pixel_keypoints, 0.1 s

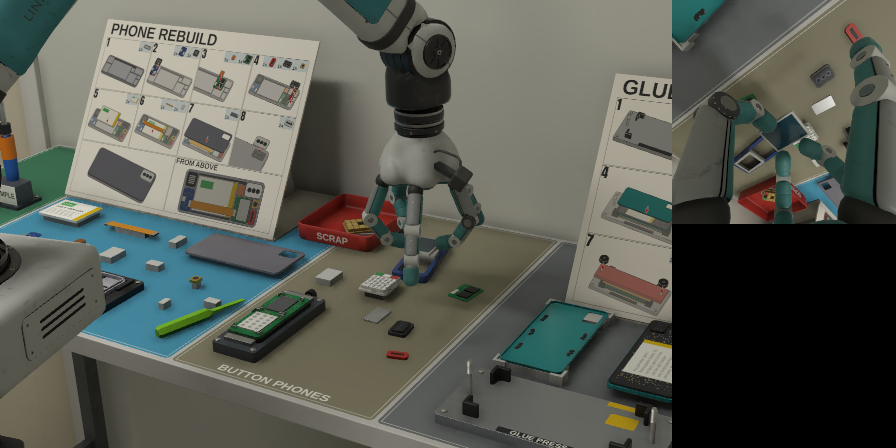R 108 26 1372, 5 92 38, -87 -15 48, 35, tips 0 -26 133, 98 -32 140, 15 20 133, -16 20 133, -98 -32 140. Base. Camera 644, -4 -92 -39

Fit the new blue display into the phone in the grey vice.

R541399497559538499530530494t500504498i500500500m500497499r500498499l500500500 B500500500
